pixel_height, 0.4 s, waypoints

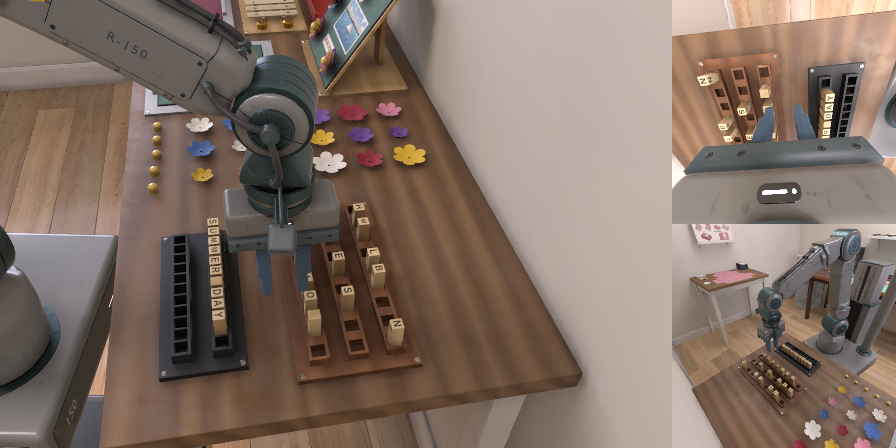R -44 520 469, 0 100 -1, -98 0 -18, 28. Camera 611, 2 68 73, 100 -3 0

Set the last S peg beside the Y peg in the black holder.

R342273084500500500500
